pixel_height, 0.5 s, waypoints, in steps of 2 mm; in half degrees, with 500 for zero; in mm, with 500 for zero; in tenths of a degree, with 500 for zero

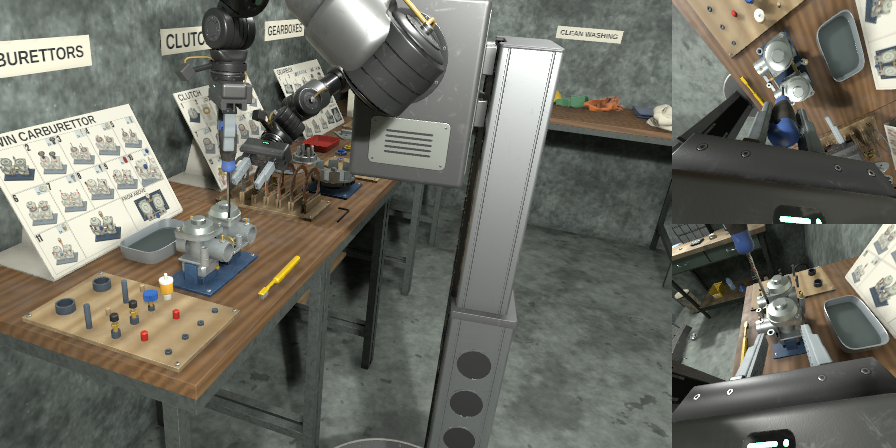R -173 420 1186, -33 42 -84, -93 0 37, 48. L -196 296 1053, -4 100 -2, -40 0 91, 33. Base. Camera 1428, 3 40 92, 100 -6 0

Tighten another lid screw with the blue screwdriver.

R247180504 L226142564501600500467 B500500500
